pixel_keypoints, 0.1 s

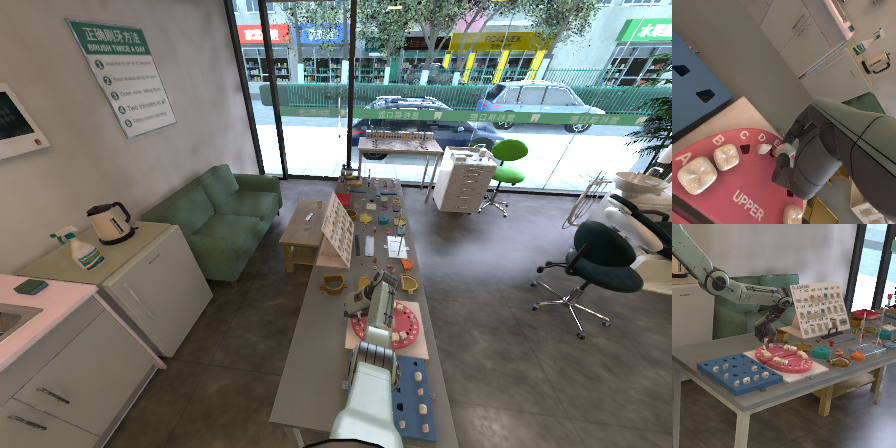R 99 398 997, 18 68 71, -98 14 12, 3, tips 22 39 129, 24 69 130, 8 54 76, -13 52 68. Base. Head 5 36. Camera 939, 0 -81 -59

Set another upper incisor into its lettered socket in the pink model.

R518619505522637505520638503t500506497i500496498m500500501r500500501 B500500500
